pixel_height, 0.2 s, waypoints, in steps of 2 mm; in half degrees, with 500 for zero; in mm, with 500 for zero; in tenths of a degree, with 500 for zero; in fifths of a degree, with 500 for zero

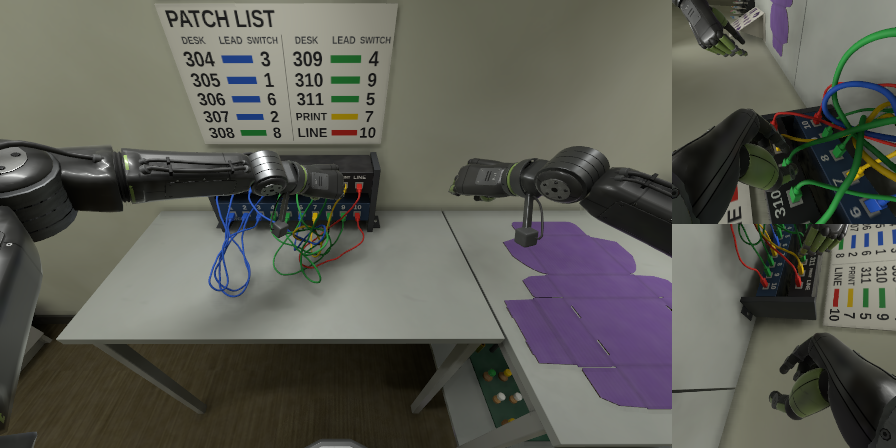R 309 341 483, 33 70 63, -89 1 45, 15, tips 15 26 124, 15 68 125, 6 44 74, -10 40 66, -21 39 59. L -20 370 532, 1 65 76, -100 0 1, 8, tips 15 -31 125, 16 -63 126, 7 -44 74, -10 -41 66, -21 -39 60. Base. Head 0 42. Camera 1350, 0 67 75, 100 0 0

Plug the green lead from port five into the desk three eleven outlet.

R467194505500500500499t500500500i499500500m500500499r500500500l500500500 L327192490500500500492t500494500i500505500m500500500r500500500l500500500 B500500500
